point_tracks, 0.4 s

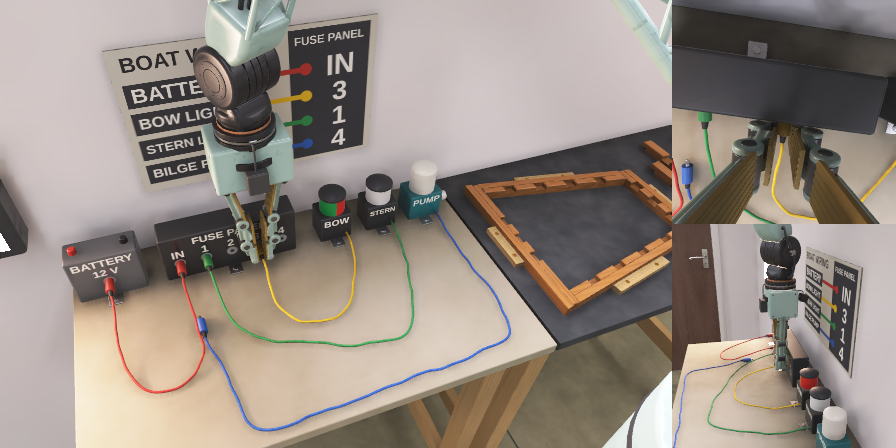R -134 40 924, -1 72 69, 94 -23 26, 13. Camera 735, 2 -71 -70
0: (252.4, 193.7, 0.840)
1: (249.7, 247.8, 0.919)
2: (268.0, 243.2, 0.928)

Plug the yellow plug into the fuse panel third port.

0: (250.6, 189.6, 0.848)
1: (251.3, 242.2, 0.929)
2: (262.3, 239.5, 0.934)
